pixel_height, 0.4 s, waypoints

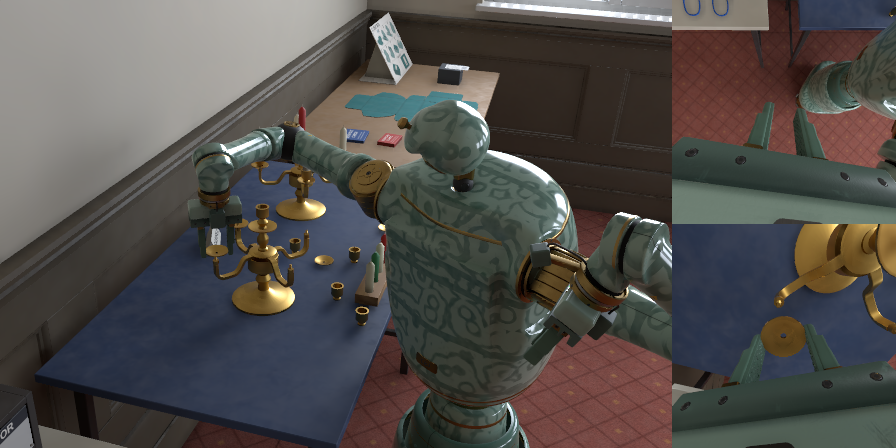R -240 793 1434, 0 100 2, 96 0 29, 49. L 303 602 833, -37 90 23, 52 -1 86, 26. Base. Camera 985, 2 45 89, 100 -3 0

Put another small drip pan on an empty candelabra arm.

R216249189500500500490 L537347383499499499500 B500500500
